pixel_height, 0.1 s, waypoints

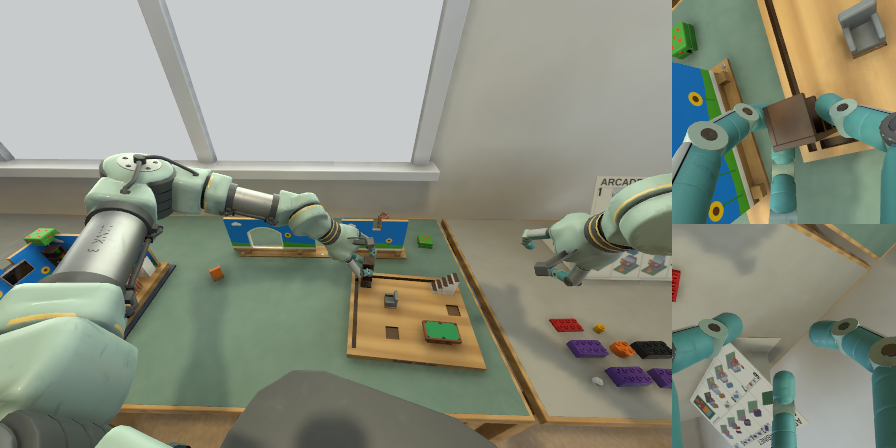R 436 360 356, 22 80 55, -3 -56 83, 49, tips 0 -41 146, 25 15 147, -24 14 147. L 82 487 447, 62 77 16, 4 17 -98, 27, tips 0 34 147, 13 -8 150, -13 -8 150. Base. Camera 589, 0 63 78, 100 0 0

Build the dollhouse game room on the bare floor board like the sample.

R547250229499500499499t500500500i500500500m500500500 L366260100500498501486t500489497i499505499m502505499 B500500500
